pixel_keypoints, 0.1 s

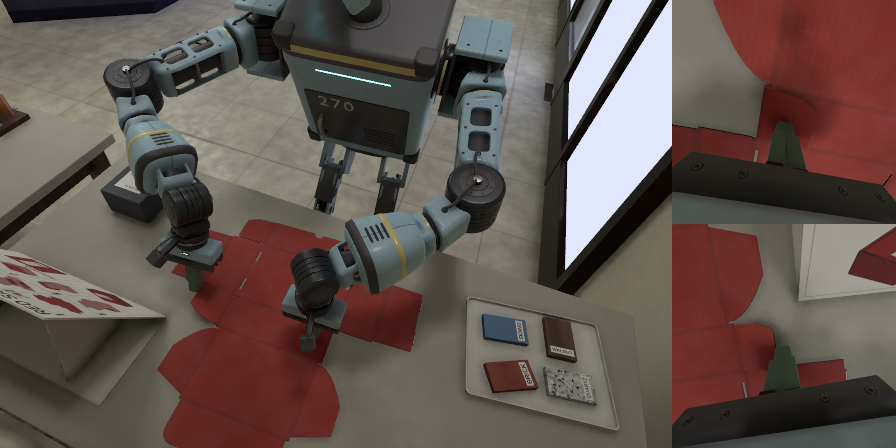R -303 131 845, -14 81 57, -96 -25 11, 0. L -45 222 809, -5 65 76, -94 -27 18, 0. Base. Camera 778, 4 -65 -76

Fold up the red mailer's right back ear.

R364517497369590486362585488 L478619508471659508483664507 B500500500
